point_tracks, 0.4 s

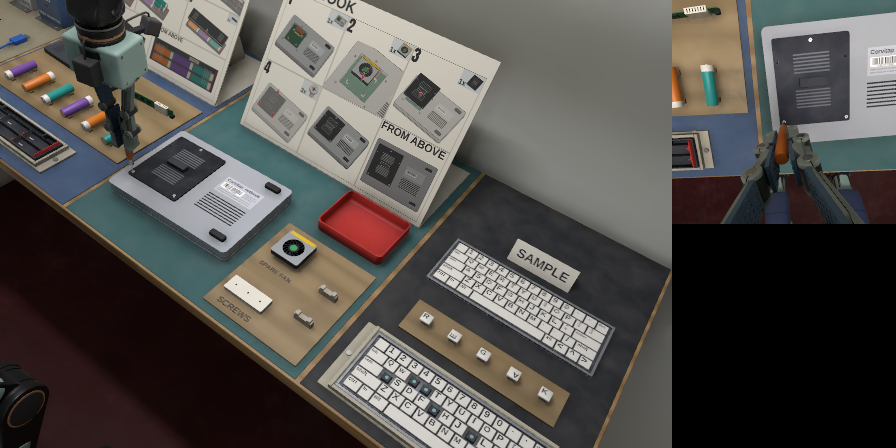R -343 -142 953, -10 67 74, 91 37 -21, 11. Base. Camera 739, 9 -68 -73
0: (109.5, 71.8, 0.864)
1: (115.4, 132.1, 0.956)
2: (131.4, 138.5, 0.949)
base: (0.000, 0.000, 0.000)

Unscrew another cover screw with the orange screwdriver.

0: (113.9, 73.4, 0.869)
1: (117.9, 139.1, 0.951)
2: (133.9, 135.1, 0.962)
